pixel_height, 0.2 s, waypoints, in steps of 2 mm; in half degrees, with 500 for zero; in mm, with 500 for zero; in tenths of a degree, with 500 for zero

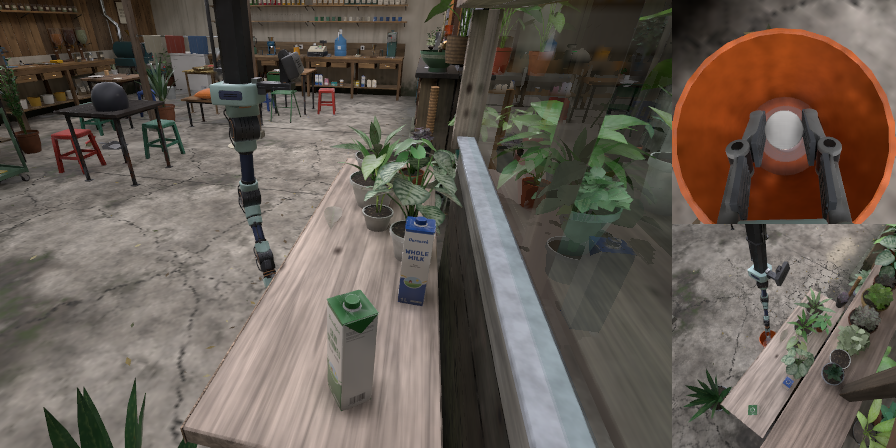R -272 1175 1347, 30 76 -57, -89 0 -46, 32. Base. Camera 1449, 0 48 88, 100 -1 0

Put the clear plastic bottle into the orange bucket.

R277304131501500500497 B500500500
